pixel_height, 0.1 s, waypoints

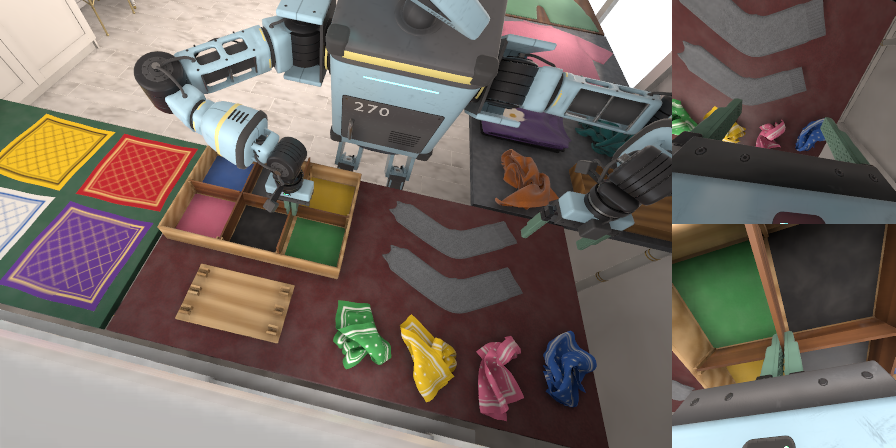R -61 713 462, 1 100 1, -98 1 22, 4. L 519 533 306, 1 100 0, 98 -1 -21, 110. Base. Camera 793, 7 86 51, 100 -9 0

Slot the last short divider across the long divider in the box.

R291210075499500501496 L553237260 B499500500
